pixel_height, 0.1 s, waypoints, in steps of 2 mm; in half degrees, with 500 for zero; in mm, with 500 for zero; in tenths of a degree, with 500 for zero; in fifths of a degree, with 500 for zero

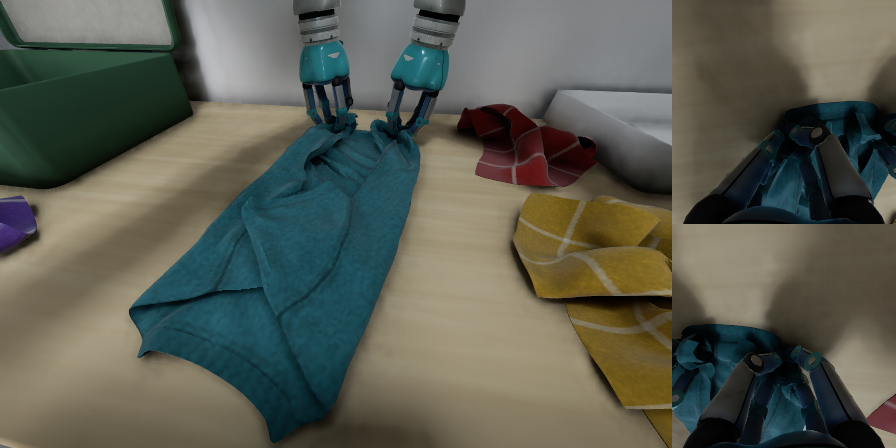R 115 164 429, -13 99 5, 54 12 -83, 3, tips 0 -7 124, 9 0 124, 0 10 124, -9 0 124. L -6 164 458, 14 99 -1, 86 -12 50, 8, tips 0 11 124, 3 0 127, 0 -11 124, -14 0 123. Base. Head 5 42. Camera 982, 0 67 74, 100 0 0

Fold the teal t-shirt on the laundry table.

R404115423500500499497t500530475i461500462m500461464r541500462 L330110422500500500492t500471478i455500458m500538463r537500468 B500500500 E500499
